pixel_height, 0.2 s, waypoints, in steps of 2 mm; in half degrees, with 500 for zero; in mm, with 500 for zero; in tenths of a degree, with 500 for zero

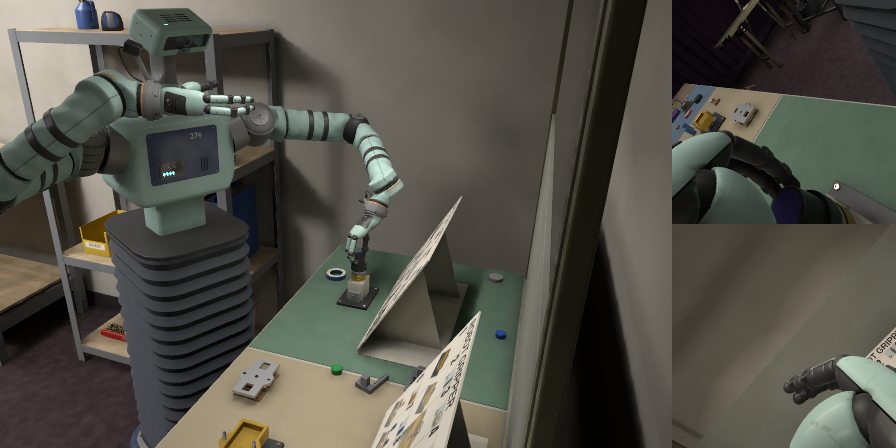R -182 143 941, 69 -5 72, 71 22 -67, 81, tips 13 -10 103, 18 89 104, 3 90 105. L 62 616 1272, 1 100 1, 65 -1 76, 27, tips 14 -19 105, 20 -58 105, 5 -59 105. Base. Camera 1589, 0 38 92, 100 0 0

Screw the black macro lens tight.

R230092723500500500500 L358256487499571501498t500500500i500500500m500500500 B500500500
